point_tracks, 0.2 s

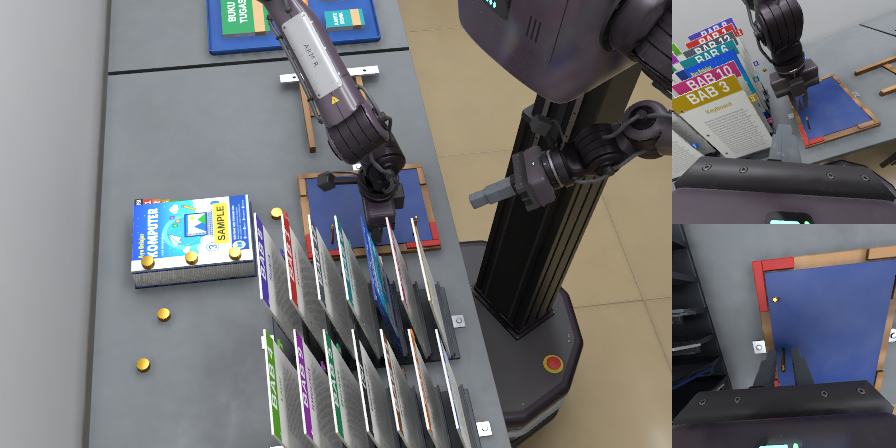R 69 11 1474, 0 58 82, -12 -81 57, 22. L 234 -40 1354, -86 36 36, 11 -55 83, 0. Base. Camera 1252, 0 -58 -82
0: (376.4, 188.0, 1.376)
1: (375.1, 238.4, 1.462)
2: (371.8, 219.5, 1.486)
10: (546.1, 170.7, 1.311)
11: (476.7, 195.4, 1.362)
12: (477.0, 201.8, 1.346)
base: (0.000, 0.000, 0.000)

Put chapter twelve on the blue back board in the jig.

0: (376.6, 183.9, 1.365)
1: (375.2, 234.8, 1.451)
2: (371.9, 215.9, 1.475)
10: (546.0, 170.7, 1.311)
11: (476.6, 195.5, 1.362)
12: (476.9, 201.8, 1.345)
